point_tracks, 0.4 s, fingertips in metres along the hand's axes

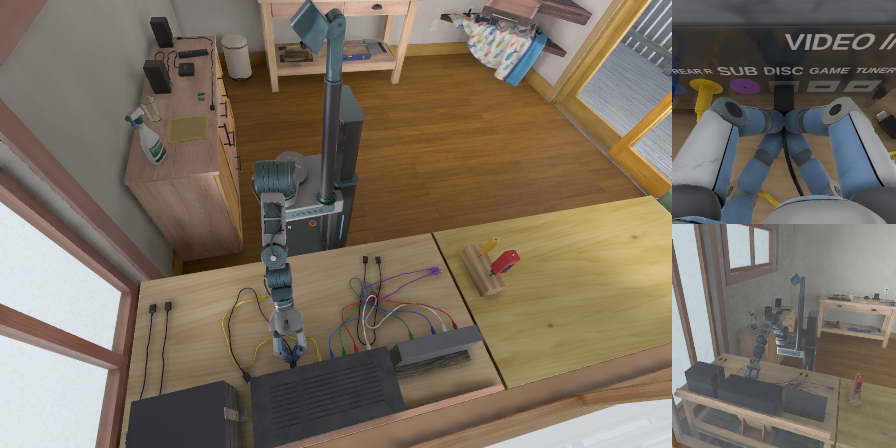R -136 410 947, 13 98 14, -82 3 56, 4, tips 0 -13 154, 13 0 154, 0 10 153, -10 0 153. Base. Camera 1083, 7 -57 -82
0: (285.4, 318.6, 0.930)
1: (294.0, 355.8, 0.940)
2: (288.3, 354.1, 0.953)
3 thumb: (0.000, -0.013, 0.154)
4 index: (0.013, 0.000, 0.154)
5 middle: (0.000, 0.010, 0.153)
6 ring: (-0.010, 0.000, 0.153)
base: (0.000, 0.000, 0.000)

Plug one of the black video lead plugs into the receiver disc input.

0: (285.2, 319.7, 0.930)
1: (297.5, 358.1, 0.930)
2: (284.7, 354.4, 0.960)
3 thumb: (0.000, -0.028, 0.158)
4 index: (0.028, 0.000, 0.158)
5 middle: (0.000, 0.027, 0.157)
6 ring: (-0.027, 0.000, 0.157)
base: (0.000, 0.000, 0.001)
